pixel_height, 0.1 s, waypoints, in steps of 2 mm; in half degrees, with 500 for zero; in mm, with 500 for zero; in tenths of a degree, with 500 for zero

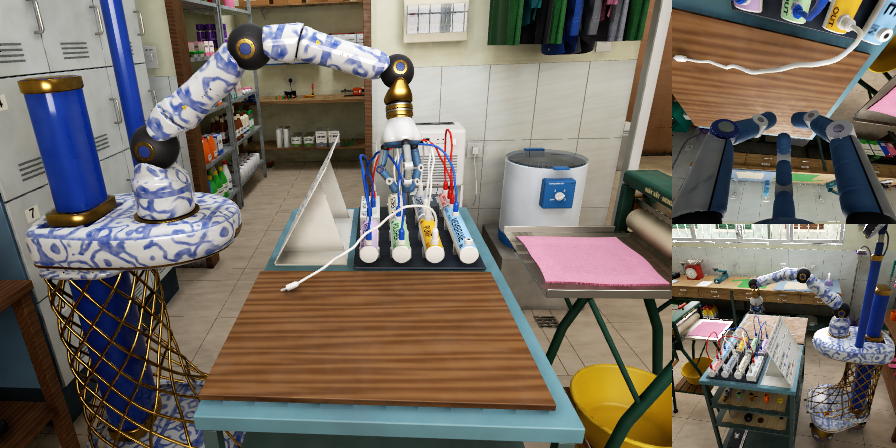R 138 304 972, 3 94 -34, 91 -16 -37, 21, tips 0 -19 147, 16 9 147, -16 9 146. Base. Camera 1345, -1 37 93, 100 4 0

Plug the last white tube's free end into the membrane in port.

R349207504523465546501t500500500i501500500m500500500 B500500500
